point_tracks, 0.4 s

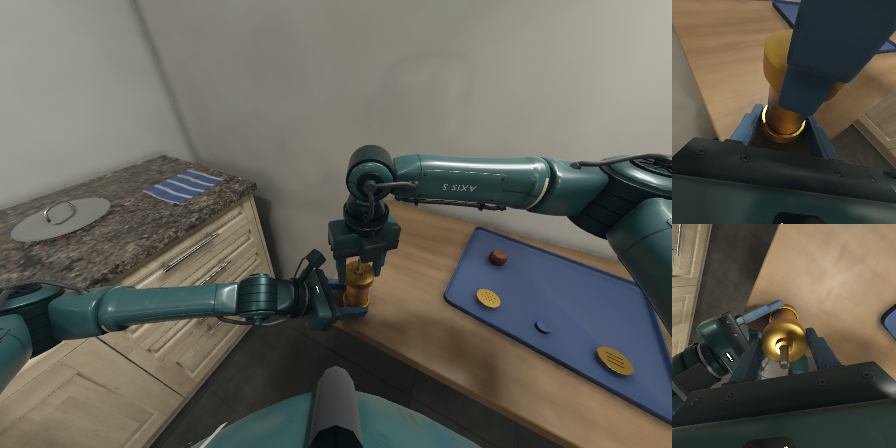R 45 94 434, -1 78 62, 97 -15 20, 60. L 40 161 485, 81 19 56, 36 59 -72, 57. Base. Camera 449, 0 -78 -63
0: (363.5, 223.1, 0.359)
1: (338.3, 275.6, 0.426)
2: (377.3, 267.7, 0.442)
10: (304.6, 296.7, 0.418)
11: (361.3, 312.9, 0.458)
12: (346.4, 283.4, 0.513)
base: (0.000, 0.000, 0.000)

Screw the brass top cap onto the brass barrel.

0: (362.5, 225.3, 0.361)
1: (342.3, 264.2, 0.454)
2: (374.0, 283.3, 0.418)
10: (304.4, 296.5, 0.418)
11: (360.2, 310.7, 0.461)
12: (347.1, 285.0, 0.510)
